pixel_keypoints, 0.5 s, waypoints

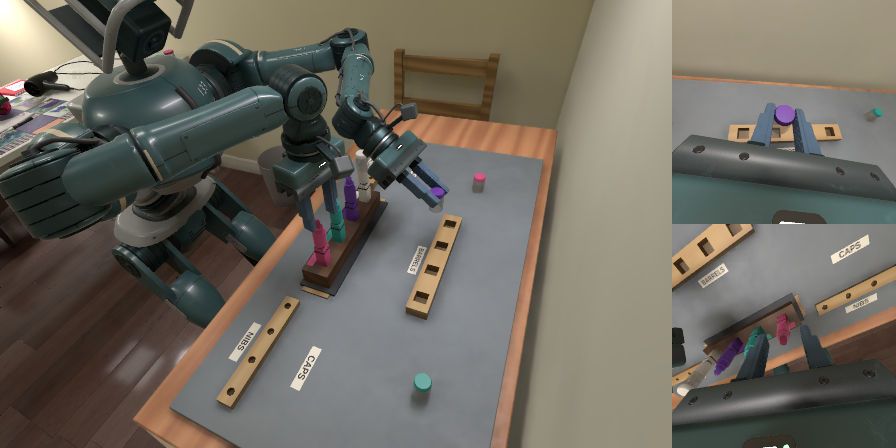R -26 -16 641, 12 74 66, -65 56 -51, 43. L 181 -52 698, 72 69 -7, -61 59 -53, 25. Base. Camera 604, -11 -73 -67

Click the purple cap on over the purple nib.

R517502407542570413522614402 L482339524523411528533397518 B500500500
